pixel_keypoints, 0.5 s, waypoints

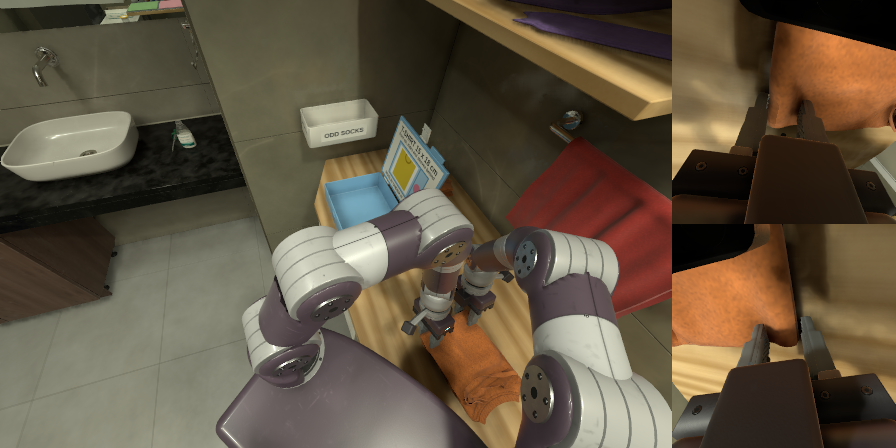R 365 254 769, 10 79 61, -40 -53 75, 37. L 251 301 735, 12 78 62, 41 53 -74, 34. Base. Head 35 52. Camera 1636, 0 -61 -79

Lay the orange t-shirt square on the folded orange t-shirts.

R636594505634646506620622505 L595627505598681501584652509 B500500500
